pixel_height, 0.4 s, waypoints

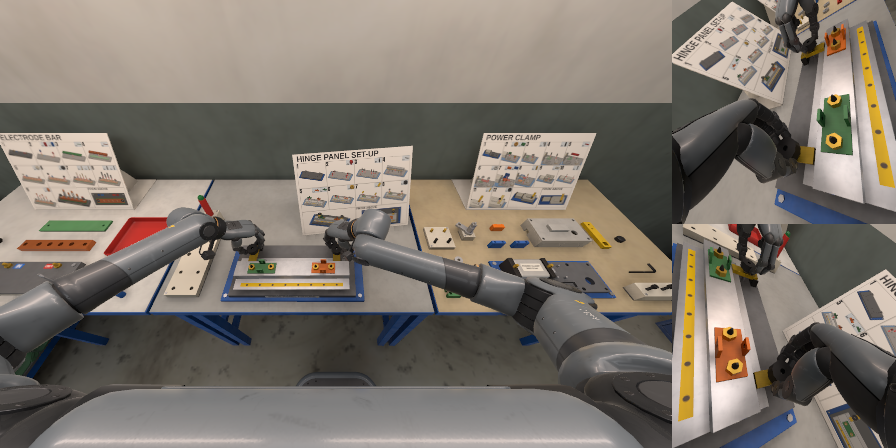R 4 632 393, -1 100 0, -74 0 68, 28, tips 16 25 123, 26 70 125, 6 68 124, -13 42 57. L -278 633 395, -1 100 0, -80 -1 -60, 28, tips 16 -23 123, 25 -68 124, 6 -65 123, -13 -42 57. Base. Head 0 52. Camera 716, 0 79 61, 100 0 0

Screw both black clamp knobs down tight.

R336247083500590499485t503517496i499489498m500493498r500499500 L252247083500590499485t502483496i499510497m500507498r500501500
